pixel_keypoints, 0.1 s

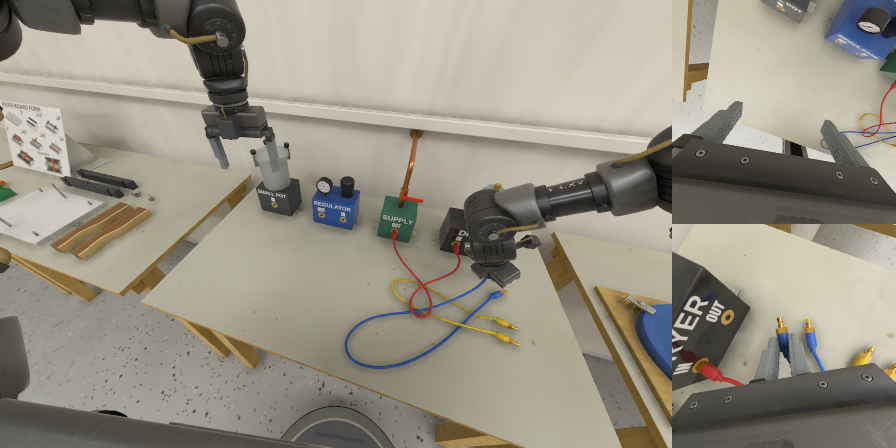R 427 137 615, 51 46 73, 37 64 -67, 14. L -201 -139 520, 0 72 69, 99 8 -8, 110. Base. Camera 1431, 0 -72 -70

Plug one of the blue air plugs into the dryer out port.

R664538451655556463663563479 L396327500 B500500500
